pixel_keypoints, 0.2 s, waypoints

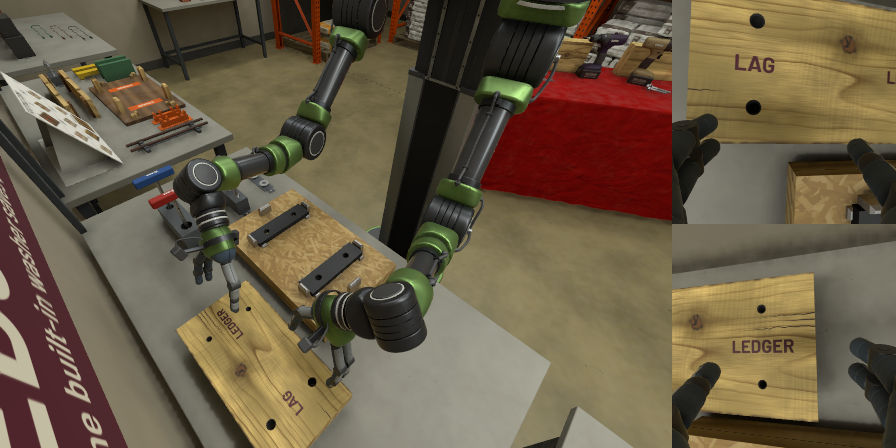R -256 144 654, -14 91 40, -74 -36 56, 109, tips 0 -64 146, 12 63 147, -12 63 147. L -43 243 581, -35 72 60, -67 -64 38, 109, tips 0 63 145, 12 -63 146, -12 -62 147. Base. Camera 1525, 2 -68 -73

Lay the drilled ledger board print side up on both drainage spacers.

R380536487400634483367589490t500500500i500501500m500501500 L495697402448694418494792410t500500500i500500500m500500500 B500500500
